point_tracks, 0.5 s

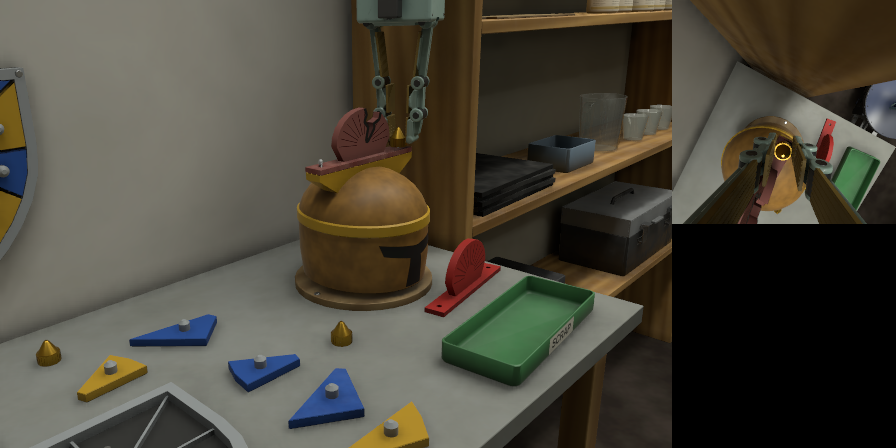R 105 -158 1038, 3 95 31, 91 10 -40, 26. Camera 420, -3 -95 -32
0: (399.8, 49.7, 1.001)
1: (386.1, 125.2, 1.048)
2: (412.9, 126.5, 1.029)

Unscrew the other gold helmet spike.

0: (395.3, 49.7, 1.000)
1: (384.9, 126.7, 1.033)
2: (404.1, 125.1, 1.044)
